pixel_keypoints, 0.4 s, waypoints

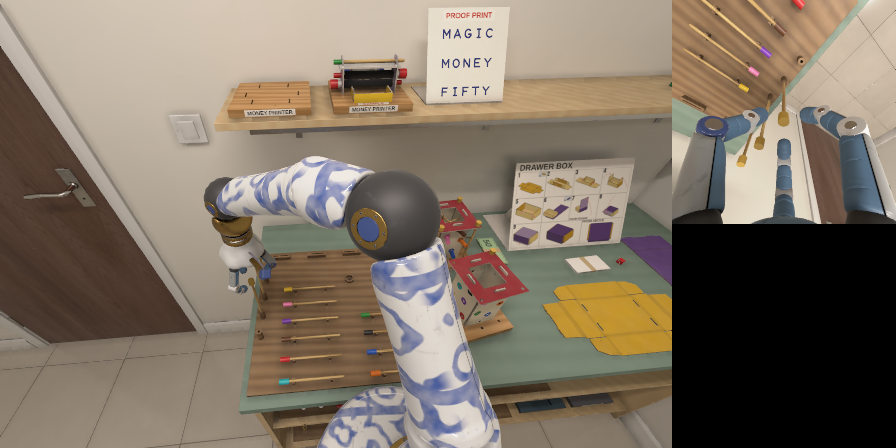R -206 126 689, -6 68 73, -97 13 -20, 43, tips 0 -29 147, 25 15 147, -25 15 147. Base. Head -2 43. Camera 1564, 0 -73 -68

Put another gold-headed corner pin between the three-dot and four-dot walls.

R406536518425580513405584518t500509500i492496500m508495500 B500500500
